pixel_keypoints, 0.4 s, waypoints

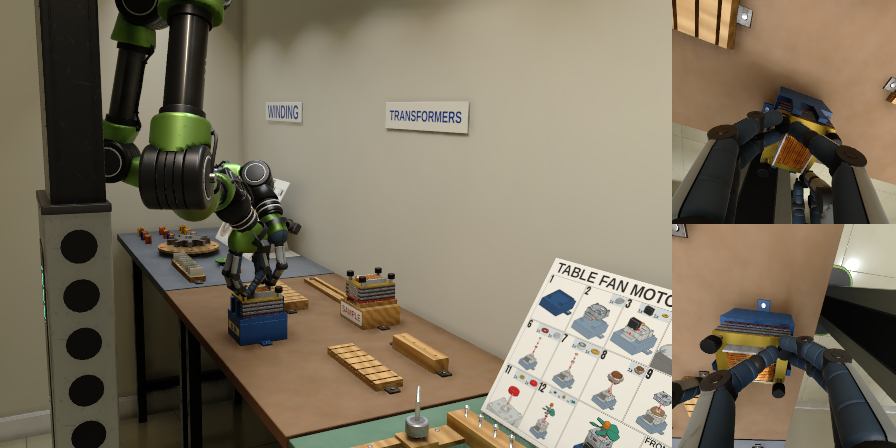R -198 143 1445, -7 98 20, -78 7 -62, 5, tips 0 -14 143, 12 3 145, -12 12 146. L -155 127 1537, -7 98 16, 64 16 -75, 6, tips 0 14 144, 12 -10 145, -12 -10 145. Base. Camera 1340, 2 -98 -17

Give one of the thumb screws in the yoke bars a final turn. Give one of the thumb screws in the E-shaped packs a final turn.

R409516498413595493406594507t500511495i500497499m500486495 L435504497430580500434577499t500487494i500512495m500506498 B500499500
